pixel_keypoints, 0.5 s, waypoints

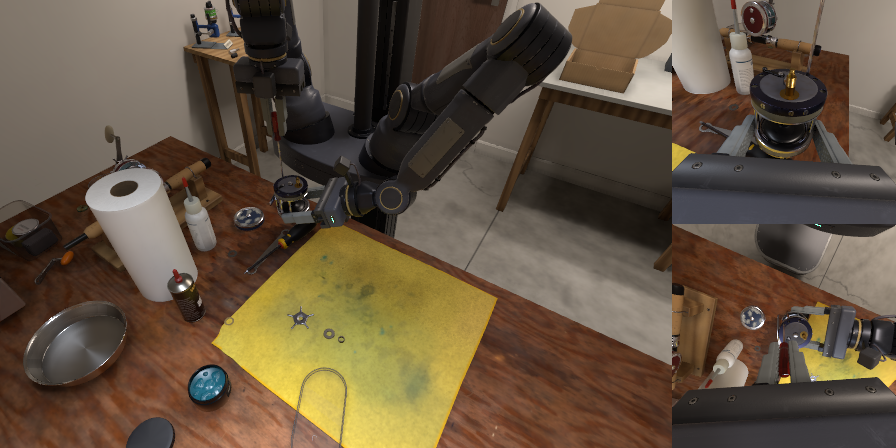R -112 -183 703, 1 73 68, 99 9 -11, 11. L -88 -38 799, -90 8 42, 27 -66 70, 69. Base. Camera 594, 0 -73 -69

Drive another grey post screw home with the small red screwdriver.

R433260500441353507442360492 L509463499464455495452489503 B500500500
